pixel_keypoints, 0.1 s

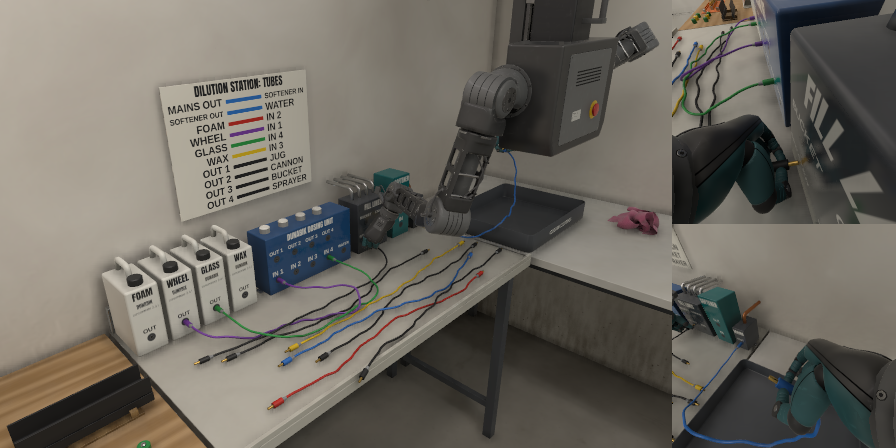R 656 -271 1900, -12 99 -6, -73 -5 68, 1, tips 20 36 105, 18 59 108, 6 46 63, -10 44 56. L 124 74 1754, -5 60 80, 62 -61 50, 1, tips 14 -35 105, 18 -56 109, 7 -46 63, -10 -43 56. Base. Camera 789, -3 -92 -39

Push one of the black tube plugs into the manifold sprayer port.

R671349500669394502666394498t500508496i502491495m500500500r500500499 L538498499535528498534530501t505480488i505522483m500500500r500499499 B500500500
